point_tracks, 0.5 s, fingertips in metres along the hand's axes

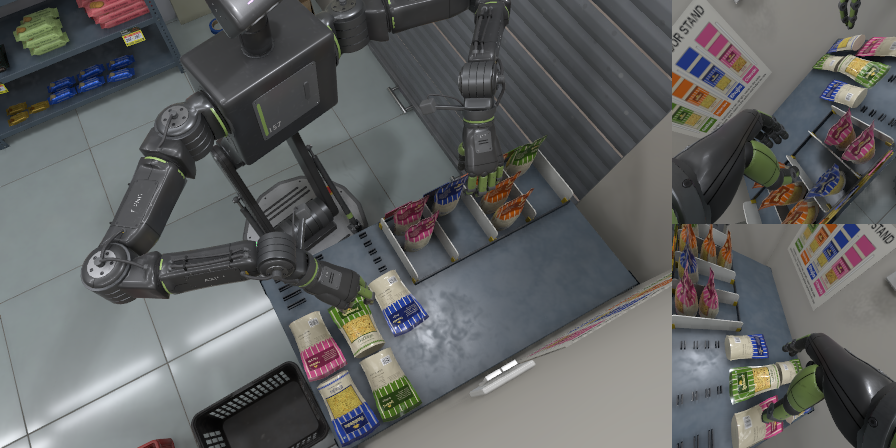R 11 139 973, 3 41 91, 98 18 -12, 96, tips 15 -9 124, 24 102 126, 6 102 126, -10 40 66, -22 39 59. L 285 -101 1033, 4 38 92, -19 -90 38, 46, tips 15 -16 124, 21 -77 125, 4 -77 125, -13 -77 121, -28 -79 109. Base. Camera 1170, -4 -39 -92
0: (338.6, 271.8, 0.864)
1: (312.9, 285.0, 0.980)
2: (367.8, 295.9, 0.966)
3 thumb: (0.015, -0.009, 0.124)
4 index: (0.024, 0.102, 0.126)
5 middle: (0.006, 0.102, 0.126)
6 ring: (-0.010, 0.040, 0.066)
7 little: (-0.022, 0.039, 0.059)
10: (477.7, 148.0, 0.922)
11: (460.4, 164.3, 1.045)
12: (469.2, 190.2, 1.020)
13 thumb: (0.015, -0.016, 0.124)
14 index: (0.021, -0.077, 0.125)
15 middle: (0.004, -0.077, 0.125)
16 ring: (-0.013, -0.077, 0.121)
17 little: (-0.028, -0.079, 0.109)
base: (0.000, 0.000, 0.000)

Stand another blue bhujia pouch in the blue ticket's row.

0: (383.5, 262.7, 0.961)
1: (359.6, 294.2, 1.058)
2: (407.6, 277.8, 1.068)
3 thumb: (0.015, -0.009, 0.125)
7 little: (-0.021, 0.039, 0.059)
10: (478.0, 148.1, 0.922)
11: (460.7, 164.3, 1.046)
12: (469.6, 190.3, 1.020)
17 little: (-0.028, -0.079, 0.110)
